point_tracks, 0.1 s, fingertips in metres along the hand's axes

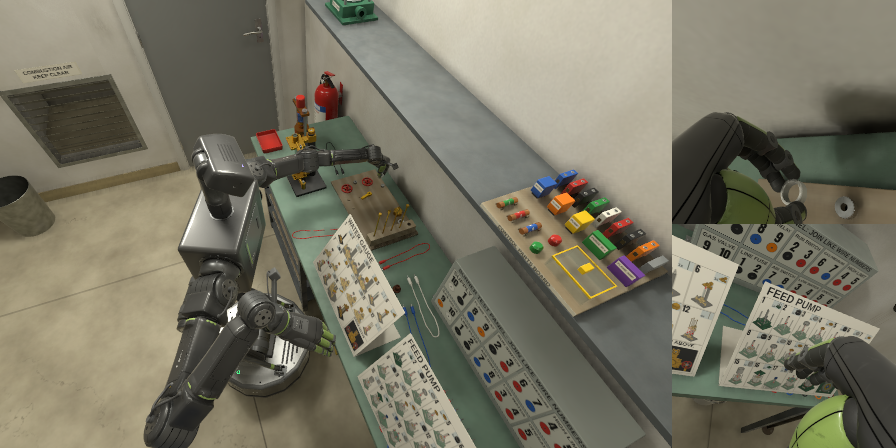R -73 295 912, -5 60 80, 100 7 0, 96, tips 15 -12 123, 21 106 124, 4 106 125, -13 107 122, -28 104 102. L 223 -246 1734, -6 59 80, -55 65 -52, 16, tips 15 -32 124, 24 -63 125, 6 -61 125, -10 -41 57, -21 -40 52. Base. Camera 2114, 4 -60 -80
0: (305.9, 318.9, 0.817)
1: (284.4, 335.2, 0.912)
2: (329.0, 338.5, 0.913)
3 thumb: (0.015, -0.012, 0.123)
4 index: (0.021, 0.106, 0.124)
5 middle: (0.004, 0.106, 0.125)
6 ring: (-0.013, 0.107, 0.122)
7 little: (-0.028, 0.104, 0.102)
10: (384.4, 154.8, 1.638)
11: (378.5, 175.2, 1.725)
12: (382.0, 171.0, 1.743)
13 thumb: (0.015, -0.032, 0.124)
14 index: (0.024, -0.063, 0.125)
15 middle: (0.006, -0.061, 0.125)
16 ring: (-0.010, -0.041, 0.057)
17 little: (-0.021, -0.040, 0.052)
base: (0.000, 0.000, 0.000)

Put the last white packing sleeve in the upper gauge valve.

0: (305.9, 319.0, 0.817)
1: (284.4, 335.3, 0.912)
2: (329.1, 338.6, 0.912)
10: (384.5, 154.6, 1.636)
11: (379.3, 174.1, 1.727)
12: (381.3, 171.7, 1.738)
13 thumb: (0.016, -0.041, 0.122)
14 index: (0.023, -0.058, 0.123)
15 middle: (0.006, -0.055, 0.123)
16 ring: (-0.010, -0.042, 0.056)
17 little: (-0.021, -0.041, 0.051)
